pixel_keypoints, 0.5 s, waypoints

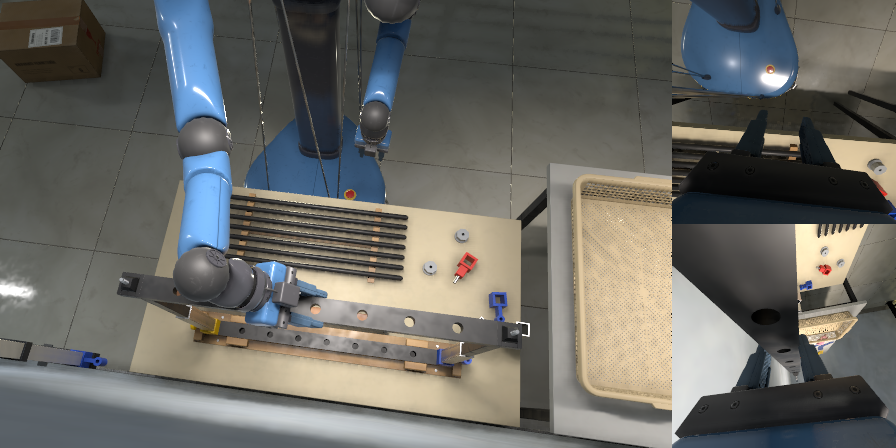R -36 144 814, 68 33 66, 14 -93 33, 40. L 106 -209 1423, 3 27 96, 98 19 -9, 46. Base. Camera 2010, -2 -33 -94

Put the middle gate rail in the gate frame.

R438628705480664690485628683 L536369508 B500500500
